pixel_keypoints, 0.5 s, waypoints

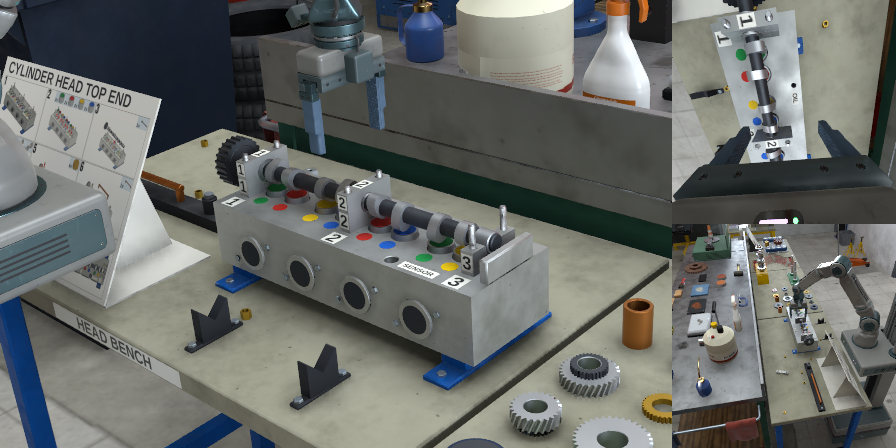R 15 -122 1396, 9 90 43, 74 -35 58, 96. Base. Camera 712, -9 -90 -43

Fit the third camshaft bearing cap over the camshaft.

R464219634440349637505320622 B500500500
